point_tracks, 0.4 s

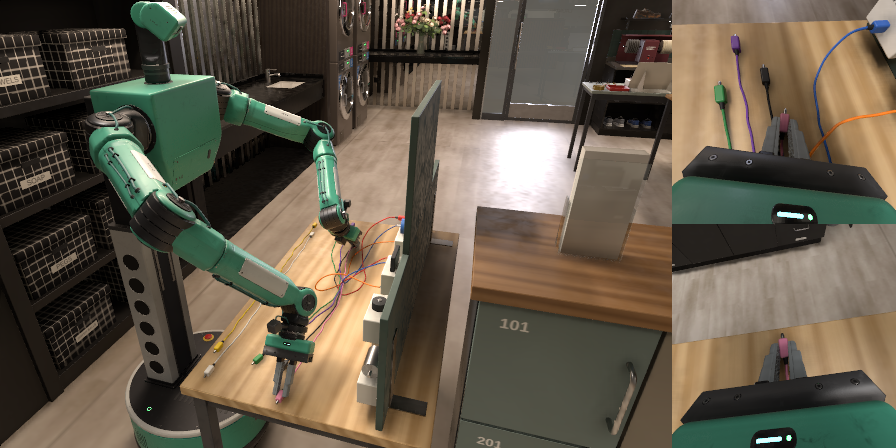R -127 387 1042, -17 96 -20, -96 -12 25, 13. L 70 70 1670, 40 44 80, 80 26 -54, 13. Base. Camera 1649, -1 -89 -45
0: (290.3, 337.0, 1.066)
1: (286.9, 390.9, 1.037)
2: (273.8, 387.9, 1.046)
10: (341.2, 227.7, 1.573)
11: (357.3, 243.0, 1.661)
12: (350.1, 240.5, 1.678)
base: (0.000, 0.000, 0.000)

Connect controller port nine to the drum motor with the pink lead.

0: (287.4, 317.9, 1.045)
1: (285.7, 372.0, 1.018)
2: (277.1, 371.0, 1.020)
10: (339.9, 209.7, 1.535)
11: (355.7, 226.1, 1.623)
12: (351.3, 224.6, 1.635)
